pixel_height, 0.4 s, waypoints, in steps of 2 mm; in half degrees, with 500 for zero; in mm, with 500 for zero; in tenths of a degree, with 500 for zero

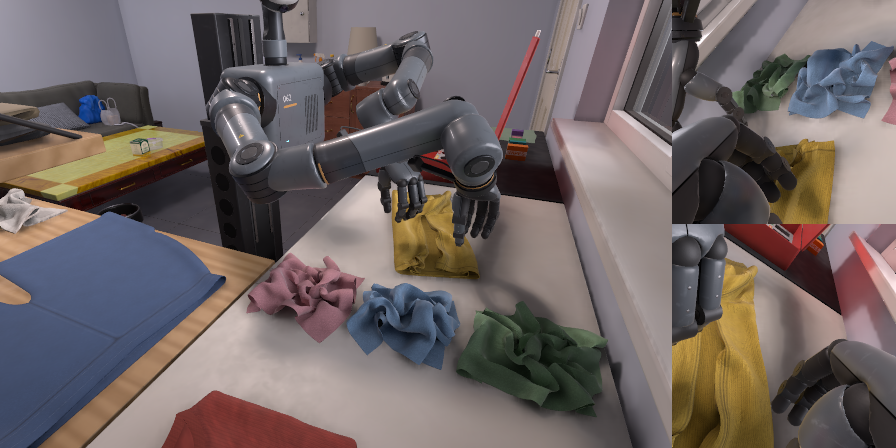R 250 349 618, -1 100 0, 62 0 78, 32, tips 17 23 124, 26 71 125, 6 71 125, -15 72 121. L 128 349 720, 1 100 -1, -52 1 86, 32, tips 17 -23 124, 26 -71 125, 6 -71 125, -15 -71 121. Base. Camera 1199, 0 47 88, 100 0 0

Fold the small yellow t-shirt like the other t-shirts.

R472245410499471500499t500499500i500500500r500500500 L402240412502532503501t500500500i500501500m500501500r500500500 B500500500
